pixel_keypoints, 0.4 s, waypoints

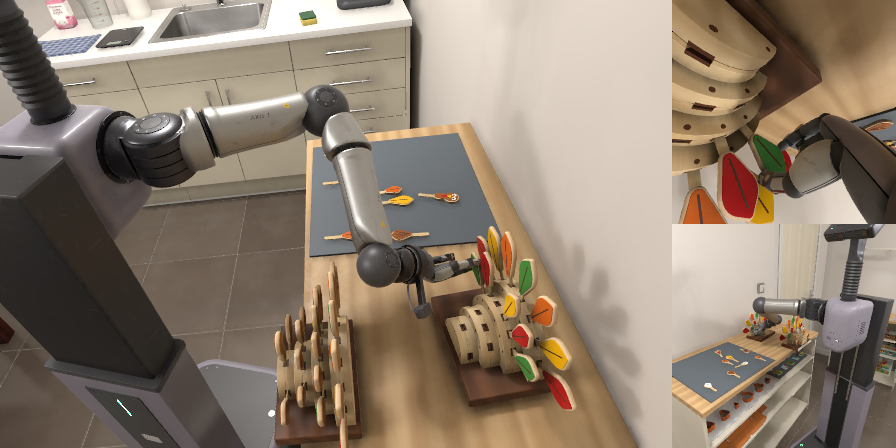R 244 74 808, 98 -18 4, 2 30 96, 20, tips 13 17 105, 13 62 106, 6 38 52, -9 36 47. Base. Camera 712, -11 -74 -67

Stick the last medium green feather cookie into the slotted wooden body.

R569578501638556497631564505t500495500i500505500m500500500r500500500
